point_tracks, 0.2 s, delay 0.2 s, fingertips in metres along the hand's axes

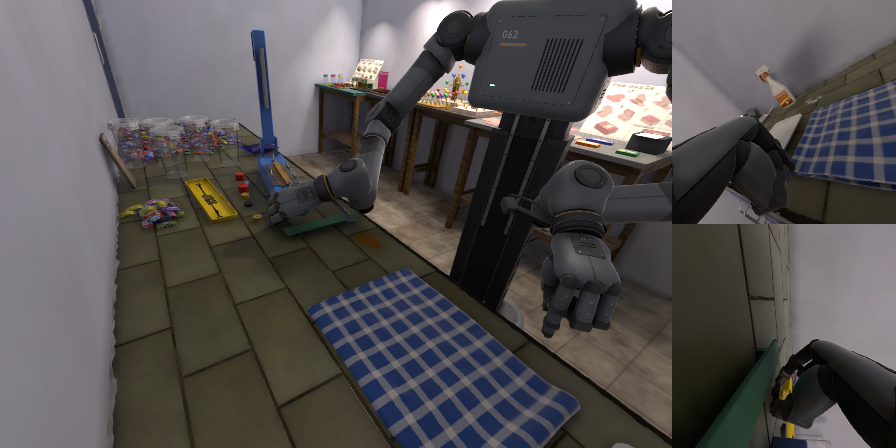R -151 -14 762, -63 30 71, -70 17 -69, 10, tips 17 27 124, 25 64 125, 6 44 67, -13 42 59. L 303 144 423, -14 97 19, 29 -14 95, 0, tips 24 -44 81, 24 -47 124, 6 -44 75, -13 -41 67. Base. Camera 395, 4 -86 -50
0: (301.5, 200.2, 0.677)
1: (279.9, 216.3, 0.773)
2: (269.7, 218.2, 0.752)
3 thumb: (0.017, 0.027, 0.124)
4 index: (0.025, 0.064, 0.125)
5 middle: (0.006, 0.044, 0.067)
6 ring: (-0.013, 0.042, 0.059)
10: (579.2, 244.2, 0.400)
11: (550.9, 323.7, 0.432)
12: (556.5, 330.4, 0.413)
13 thumb: (0.024, -0.044, 0.081)
14 index: (0.024, -0.047, 0.124)
15 middle: (0.006, -0.044, 0.075)
16 ring: (-0.013, -0.041, 0.067)
base: (0.000, 0.000, 0.000)

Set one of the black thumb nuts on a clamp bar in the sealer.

0: (301.0, 199.3, 0.678)
1: (281.2, 215.6, 0.777)
2: (268.0, 218.0, 0.750)
3 thumb: (0.017, 0.021, 0.124)
4 index: (0.026, 0.072, 0.125)
5 middle: (0.006, 0.044, 0.073)
6 ring: (-0.013, 0.041, 0.065)
10: (579.4, 244.1, 0.400)
11: (551.1, 323.7, 0.432)
12: (556.7, 330.4, 0.413)
14 index: (0.023, -0.047, 0.124)
